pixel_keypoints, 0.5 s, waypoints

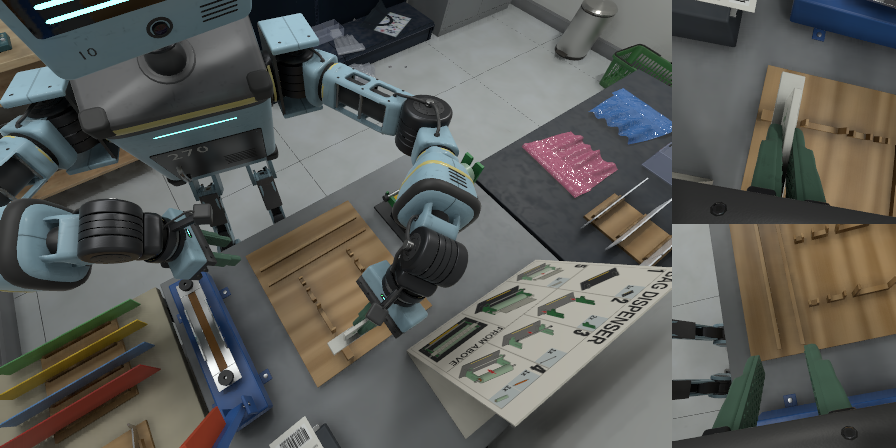R -204 51 597, 42 19 89, 55 73 -42, 36. L 48 183 576, -42 66 62, -54 -74 41, 6. Base. Camera 758, 0 -49 -87

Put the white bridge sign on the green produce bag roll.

R336525501 L592498512549555509556568513 B500500500
